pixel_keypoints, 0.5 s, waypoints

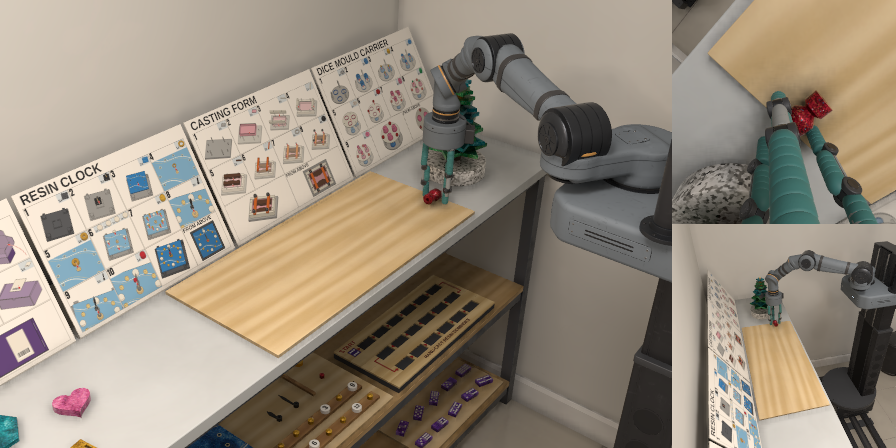R 255 -79 2150, -1 85 52, -63 40 -67, 49. Base. Camera 1075, 1 -85 -52

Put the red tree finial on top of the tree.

R605386500607445497596457503 B500500500
